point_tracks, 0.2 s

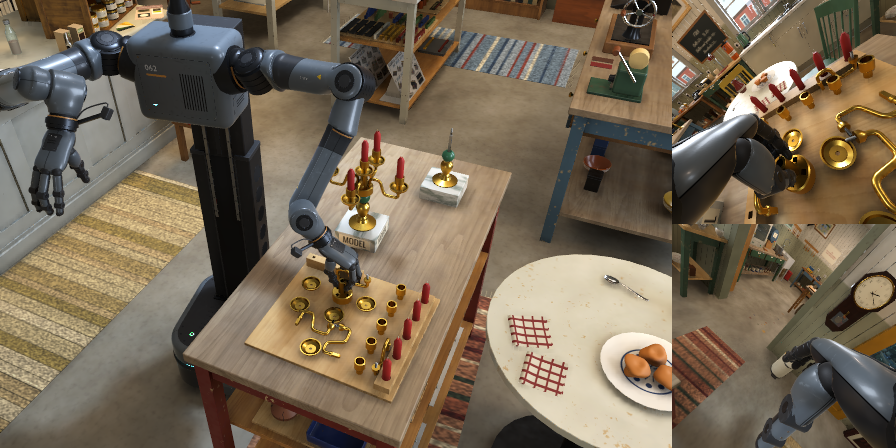R -580 -67 1315, 0 77 63, -25 61 -75, 96, tips 17 -13 122, 29 106 123, 6 107 125, -18 107 121. L 15 158 1606, -1 78 63, -98 -14 16, 13, tips 17 -32 123, 25 -62 124, 6 -61 124, -13 -40 66. Base. Camera 1205, 0 -78 -63
0: (52.8, 145.0, 1.240)
1: (84.0, 177.4, 1.359)
2: (53.2, 208.0, 1.272)
3: (0.017, -0.013, 0.122)
4: (0.029, 0.106, 0.123)
5: (0.006, 0.107, 0.125)
6: (-0.018, 0.107, 0.121)
10: (341.2, 248.6, 1.531)
11: (334.7, 281.6, 1.609)
12: (346.7, 283.5, 1.604)
13: (0.017, -0.032, 0.123)
14: (0.025, -0.062, 0.124)
15: (0.006, -0.061, 0.124)
16: (-0.013, -0.040, 0.066)
base: (0.000, 0.000, 0.000)

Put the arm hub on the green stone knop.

0: (52.8, 145.0, 1.240)
1: (83.9, 177.3, 1.359)
2: (53.1, 207.9, 1.272)
10: (341.3, 247.9, 1.530)
11: (337.1, 281.3, 1.607)
12: (344.4, 282.5, 1.604)
13: (0.020, -0.057, 0.114)
14: (0.024, -0.049, 0.120)
15: (0.006, -0.050, 0.119)
16: (-0.013, -0.040, 0.063)
